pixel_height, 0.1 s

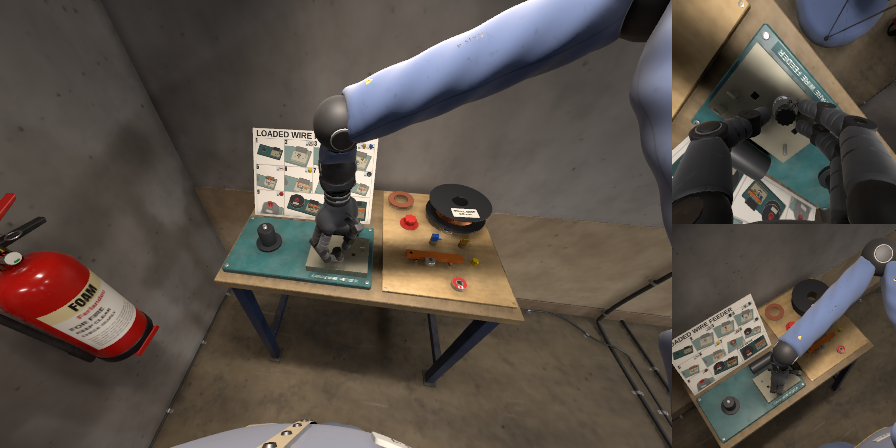R 2 535 436, 0 100 0, -84 0 -55, 34, tips 0 -29 177, 15 27 178, -15 28 178. Camera 613, 0 71 71, 100 0 0

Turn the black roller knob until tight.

R336248078500452500501t500500500i500501500m500500500
